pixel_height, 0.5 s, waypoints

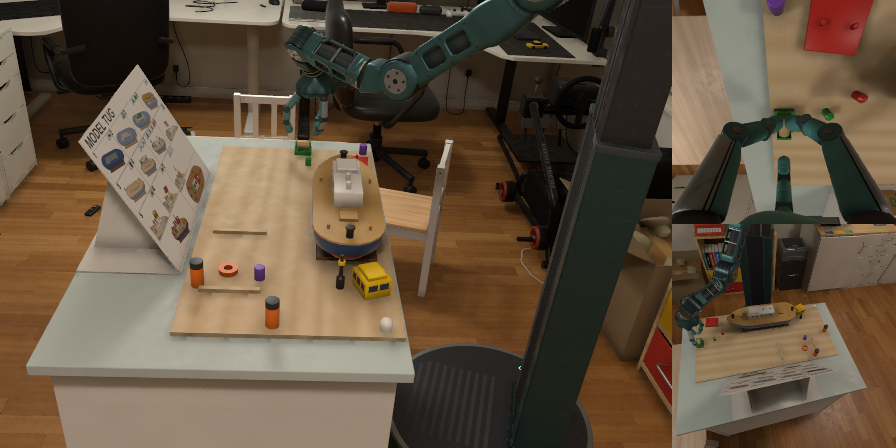R -19 638 1561, 0 100 0, -48 0 -88, 38, tips 0 -10 152, 9 5 153, -53 31 153. Base. Camera 716, 3 51 86, 100 -6 0

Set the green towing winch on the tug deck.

R312141039501501500501t500500501i500499500m500500500 B500500500
